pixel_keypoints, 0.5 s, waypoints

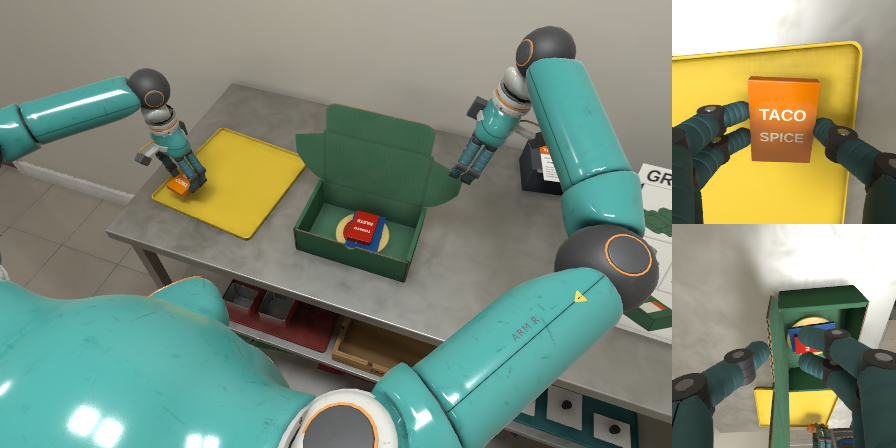R 226 -104 780, -23 52 83, -38 73 -56, 21, tips 0 -20 146, 12 19 146, -12 19 147. L -340 -103 988, 0 61 79, -83 -45 34, 46, tips 0 30 146, 12 -33 146, -12 -32 146. Base. Camera 1633, 0 -62 -79

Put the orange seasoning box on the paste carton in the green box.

R661340502628399503623425500t500500500i500500500m500500500 L412374418411433423431446429t500493499i500505499m500506499 B500500500
